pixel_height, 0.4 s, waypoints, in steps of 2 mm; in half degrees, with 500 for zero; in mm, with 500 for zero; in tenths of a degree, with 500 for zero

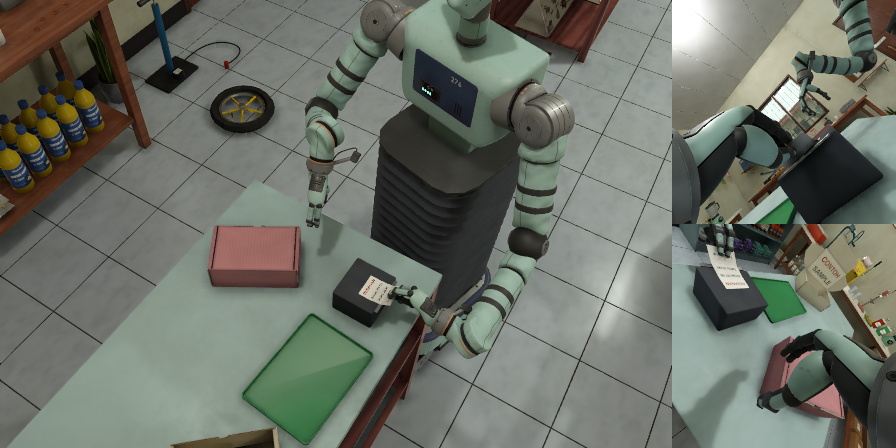R -22 1237 950, 2 100 7, -29 7 -95, 60, tips 13 3 104, 18 76 105, 4 75 105. L 156 1285 742, -71 55 44, 47 84 -28, 0, tips 13 -35 103, 18 -43 105, 4 -43 105. Base. Camera 2180, 1 80 59, 100 -2 0

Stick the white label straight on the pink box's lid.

R319211472500500500499t499499500i500500500m500500500 L395286467500500500500t502488495i499509496m500506497 B500500500
